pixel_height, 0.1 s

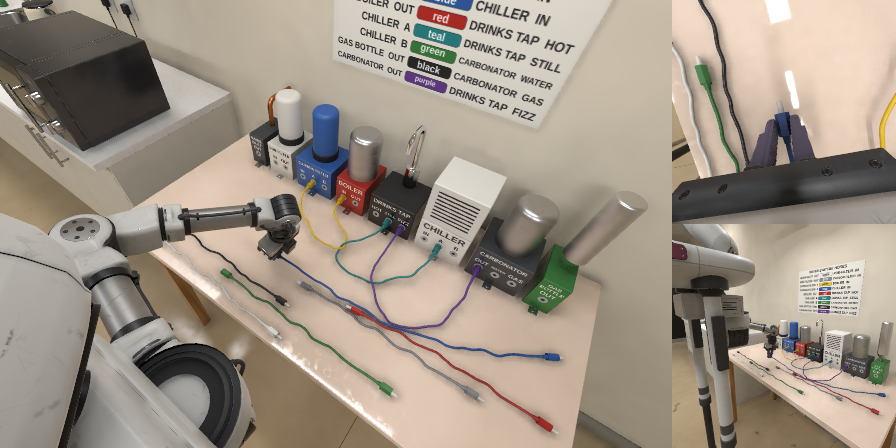R -143 762 534, -21 96 17, 58 -2 81, 18. Base. Camera 829, 3 76 65, 100 -3 0

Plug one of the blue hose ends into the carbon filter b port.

R279236102501524502482 B500500500
